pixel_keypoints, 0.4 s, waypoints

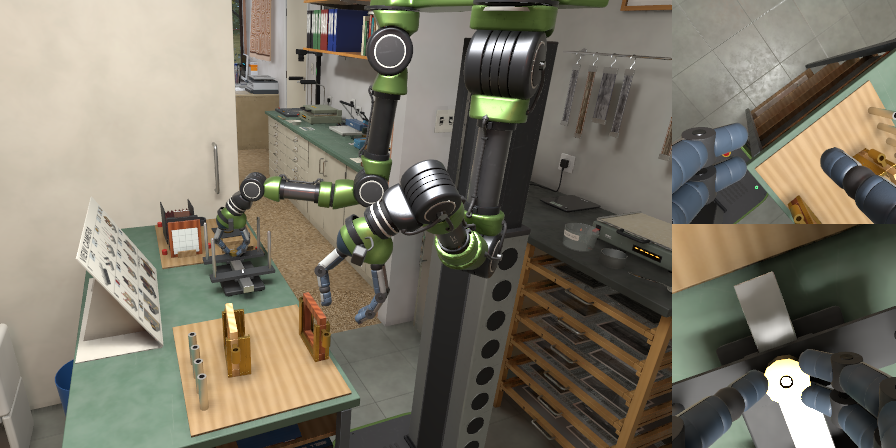R -326 82 1499, -7 85 52, 99 -2 16, 19, tips 0 -19 144, 12 18 146, -12 17 146. L 15 135 786, -28 92 27, -92 -33 19, 46, tips 0 32 145, 12 -31 147, -12 -31 147. Base. Camera 1605, 4 -93 -38

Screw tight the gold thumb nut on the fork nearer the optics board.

R395488500392537500401537499t500499500i500501500m500501500 L529521500489607501527631499t500500500i500500500m500500500 B500500500
